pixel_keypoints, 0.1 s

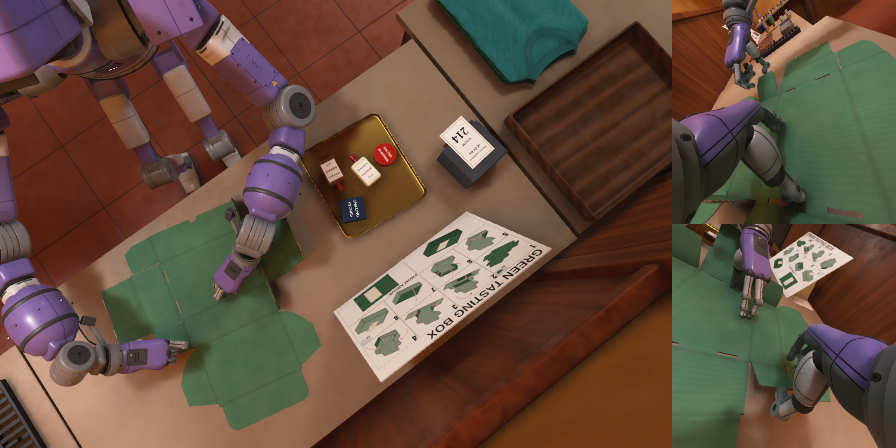R -392 285 1106, 10 15 98, 99 -4 -10, 28, tips 15 17 106, 16 77 108, 6 43 74, -10 40 66. L -247 126 1158, -1 18 98, 64 -75 15, 96, tips 15 11 122, 24 -106 124, 5 -106 125, -10 -40 66. Base. Camera 1179, 0 -15 -99

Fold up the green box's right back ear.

R312684499330676499346675499t504503498i500500500m500500500r500500500 L390569510415549508386598512t501496501i500500500m501503502r500500500 B500500500
